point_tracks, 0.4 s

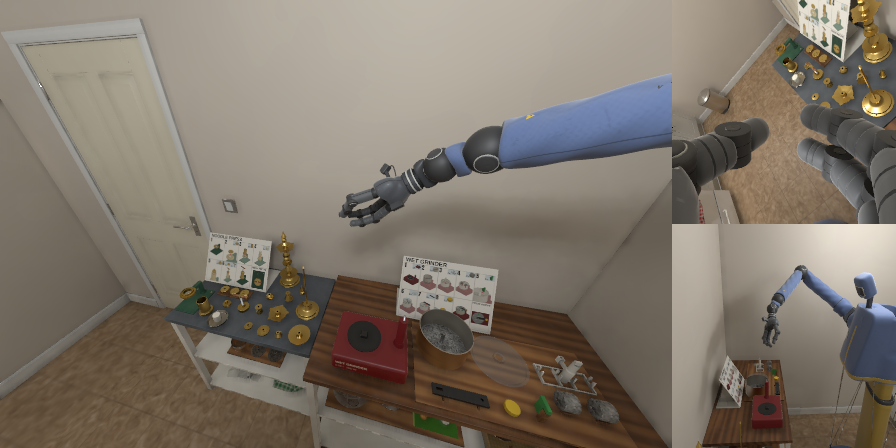R 43 -26 648, -75 41 51, 64 27 72, 23, tips 0 -24 176, 15 22 178, -15 22 178. Base. Camera 1760, 0 -87 -50
0: (385.8, 194.3, 0.587)
1: (345.2, 211.9, 0.633)
2: (354.0, 216.3, 0.664)
3: (0.000, -0.024, 0.176)
4: (0.015, 0.022, 0.178)
5: (-0.015, 0.022, 0.178)
base: (0.000, 0.000, 0.000)

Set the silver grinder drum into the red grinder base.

0: (403.1, 224.4, 0.620)
1: (364.5, 233.9, 0.686)
2: (373.3, 240.7, 0.707)
4: (0.015, 0.023, 0.178)
5: (-0.015, 0.023, 0.178)
